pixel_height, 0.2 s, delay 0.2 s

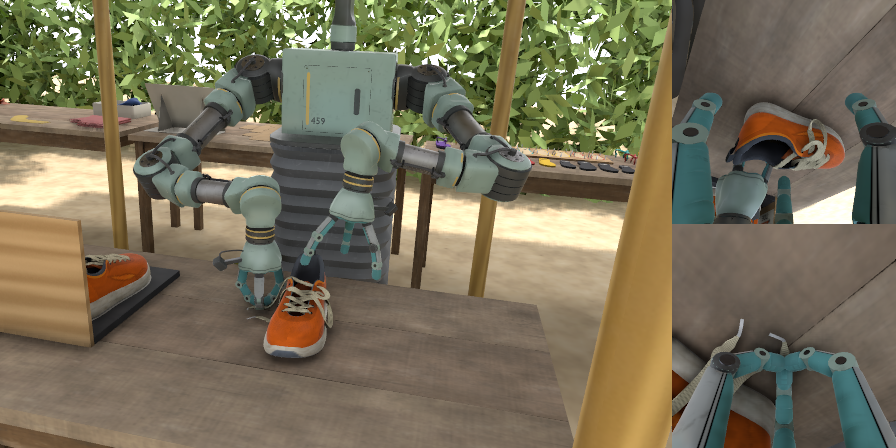R -136 541 1046, 0 100 0, -7 0 100, 0, tips 0 -7 134, 7 4 134, -6 4 135. L 33 424 1036, -14 99 -6, 81 8 -58, 142, tips 0 82 146, 71 -41 146, -71 -41 147. Base. Camera 535, 1 32 95, 100 -5 0

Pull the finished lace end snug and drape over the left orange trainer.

R253282052500574500500t500506496i491495493m509495493 L342259111500500500499t500500500i500500500m500500500 B500500500
